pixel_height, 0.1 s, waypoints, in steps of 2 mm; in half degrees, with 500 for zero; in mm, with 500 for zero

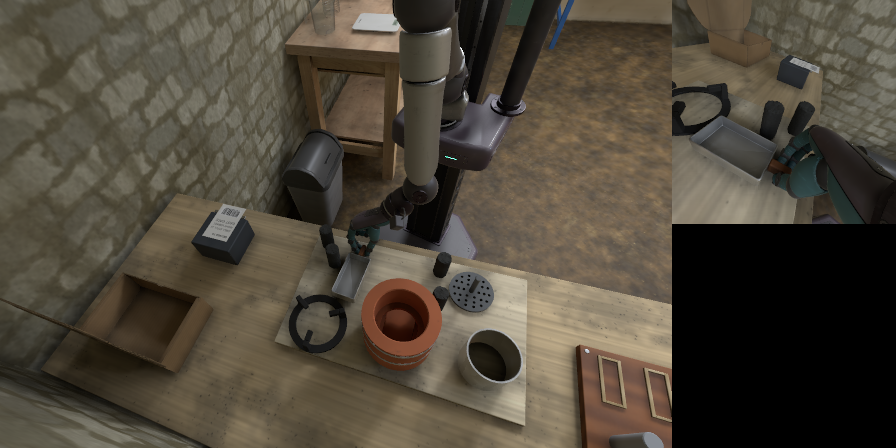R -1 751 447, -11 94 -32, -94 0 33, 7, tips 15 35 126, 20 58 123, 3 56 122, -10 40 66, -21 39 60. Camera 1600, -8 81 58, 100 10 0

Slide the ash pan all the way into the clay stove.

R361250425500500500493t500520493i500491496m501492496r500500500l500500500
